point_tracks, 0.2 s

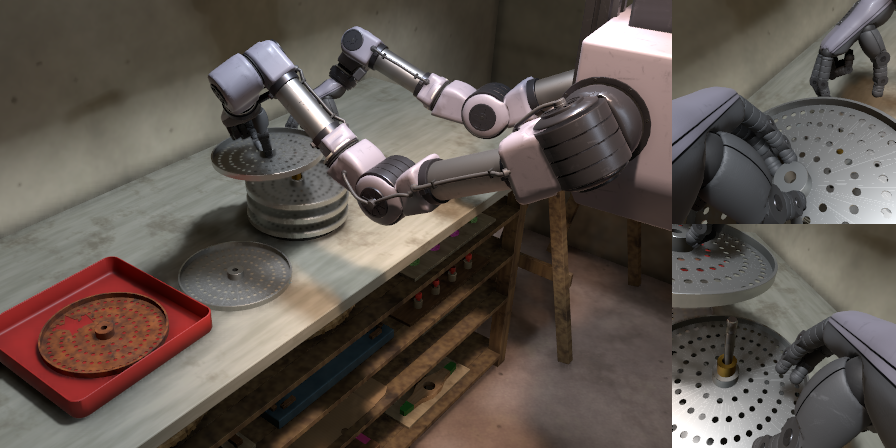R -46 -179 1658, 0 97 22, -100 0 -2, 59, tips 15 9 124, 24 84 126, 5 84 125, -11 40 65, -27 37 59. L -136 -150 1481, 28 75 60, 32 51 -79, 22, tips 14 -28 124, 22 -65 125, 5 -64 125, -12 -43 56, -28 -40 51. Base. Camera 866, -1 -85 -52
0: (313.5, 84.7, 1.632)
1: (331.9, 140.8, 1.659)
2: (295.3, 140.7, 1.658)
3: (0.015, 0.009, 0.124)
4: (0.024, 0.084, 0.126)
5: (0.005, 0.084, 0.125)
6: (-0.011, 0.040, 0.065)
7: (-0.027, 0.037, 0.059)
10: (243.2, 93.1, 1.409)
11: (267.5, 150.6, 1.464)
12: (262.1, 141.2, 1.498)
13: (0.014, -0.028, 0.124)
14: (0.022, -0.065, 0.125)
15: (0.005, -0.064, 0.125)
16: (-0.012, -0.043, 0.056)
17: (-0.028, -0.040, 0.051)
base: (0.000, 0.000, 0.000)

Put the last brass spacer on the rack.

0: (335.8, 87.3, 1.645)
1: (354.1, 143.0, 1.672)
2: (317.2, 142.9, 1.671)
3: (0.015, 0.008, 0.124)
4: (0.024, 0.085, 0.126)
6: (-0.011, 0.041, 0.066)
10: (258.6, 82.3, 1.447)
11: (280.8, 137.2, 1.508)
12: (277.1, 131.4, 1.529)
13: (0.019, -0.054, 0.115)
14: (0.020, -0.048, 0.119)
15: (0.005, -0.053, 0.120)
16: (-0.012, -0.042, 0.056)
17: (-0.027, -0.040, 0.051)
